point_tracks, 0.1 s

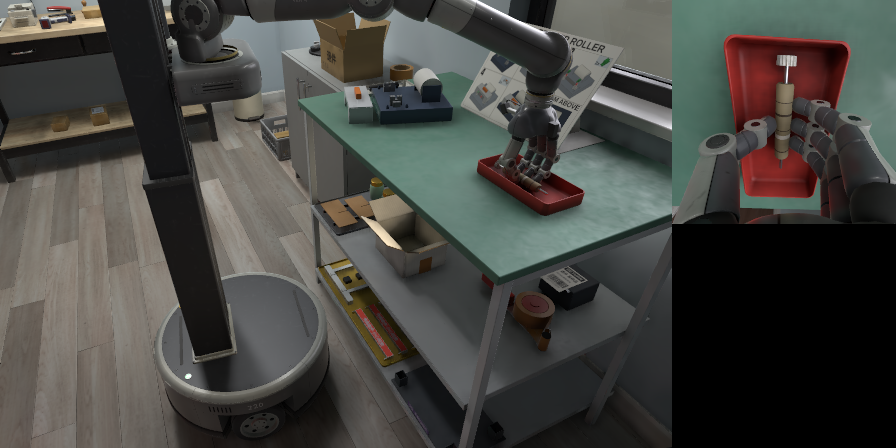R 456 -124 1146, 3 82 57, 91 -26 32, 17, tips 0 -22 176, 30 19 178, 0 19 178, -30 18 178. Base. Camera 1478, -3 -82 -57
0: (531.7, 126.3, 1.077)
1: (515.4, 174.1, 1.140)
2: (527.4, 170.6, 1.152)
3: (0.000, -0.022, 0.176)
4: (0.030, 0.019, 0.178)
5: (0.000, 0.019, 0.178)
6: (-0.030, 0.018, 0.178)
base: (0.000, 0.000, 0.000)

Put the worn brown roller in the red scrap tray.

0: (531.7, 126.2, 1.077)
1: (514.6, 174.1, 1.139)
2: (528.2, 170.3, 1.152)
3: (0.000, -0.025, 0.176)
4: (0.030, 0.023, 0.178)
5: (0.000, 0.023, 0.178)
6: (-0.030, 0.021, 0.178)
